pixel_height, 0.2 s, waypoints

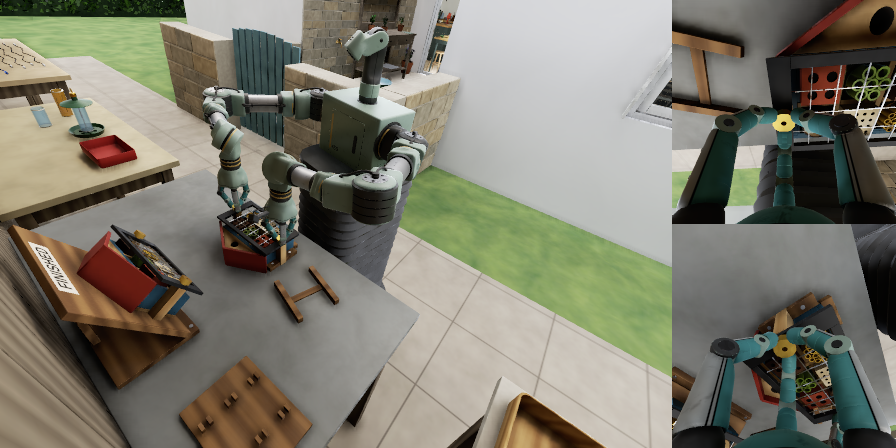R -268 631 829, 0 100 0, 98 0 -22, 19, tips 0 -16 145, 17 2 145, -12 15 145. L -98 628 687, 0 100 0, -97 0 24, 19, tips 0 17 145, 15 -9 145, -16 -8 146. Base. Camera 738, 7 63 77, 99 -11 0

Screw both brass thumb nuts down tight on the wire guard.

R235204107500487500485t501518490i467506483m514466481 L280236110501500500486t500481489i476514483m529513481 B500500500
